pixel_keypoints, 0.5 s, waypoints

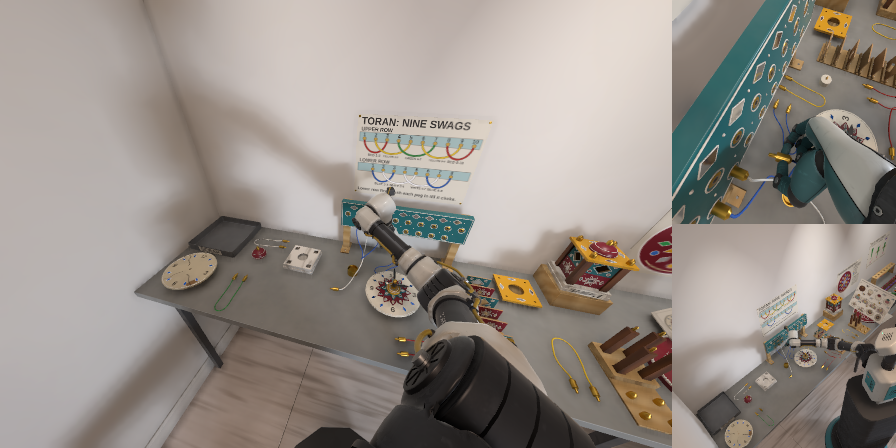R 164 58 882, -35 35 87, 84 52 13, 1, tips 18 34 106, 20 57 108, 6 45 63, -10 43 56, -22 41 51. Base. Head -45 35. Camera 717, 0 -82 -58

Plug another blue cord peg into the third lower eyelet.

R559501512541515513544517510t501504498i499496498m500500501r499500500l501499501 B500500500
